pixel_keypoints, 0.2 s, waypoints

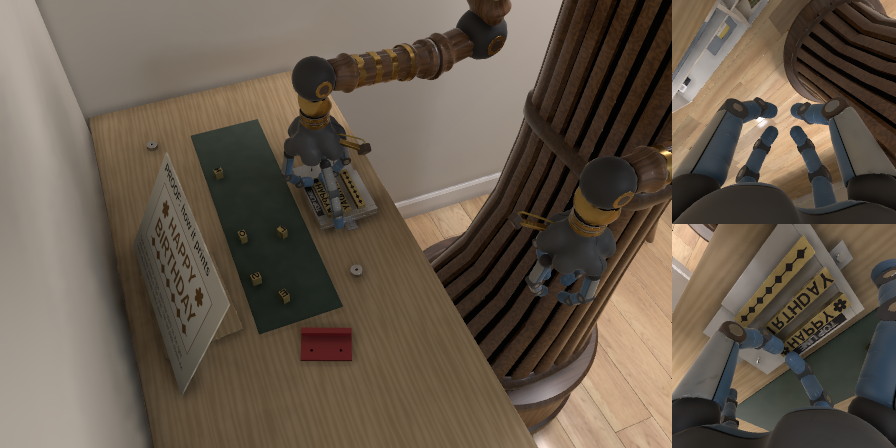R -43 -94 1352, -1 63 78, -93 28 -23, 11, tips 0 -14 163, 135 0 164, 0 16 163, -135 0 165. L 416 113 1156, -1 63 78, -41 -71 57, 34, tips 0 27 179, 27 0 179, 0 -27 178, -27 0 179. Base. Camera 1844, 0 -63 -78

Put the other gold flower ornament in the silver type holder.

R480378500488433501472439500t500499500i499500501m500501500r502500501 L736531500707570501726605498t500500500i500500500m500499500r500500499 B500500500
